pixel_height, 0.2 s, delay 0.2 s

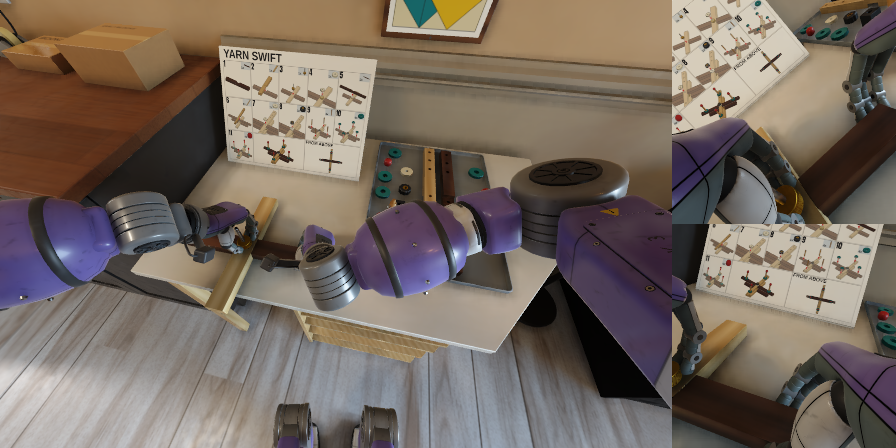R -80 476 253, -41 91 9, 21 0 98, 35, tips 15 23 124, 21 72 125, 4 73 125, -12 69 121. L -208 458 280, 0 100 0, -39 0 -92, 25, tips 15 -27 124, 23 -66 125, 6 -67 125, -10 -40 65. Base. Head 2 54. Camera 499, 0 81 58, 100 0 0

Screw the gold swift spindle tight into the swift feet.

R300255024500500500485t501521494i499488497m501493498r500499500 L243241039500533500482t502475491i499510497m500512495r500500495 B500500500
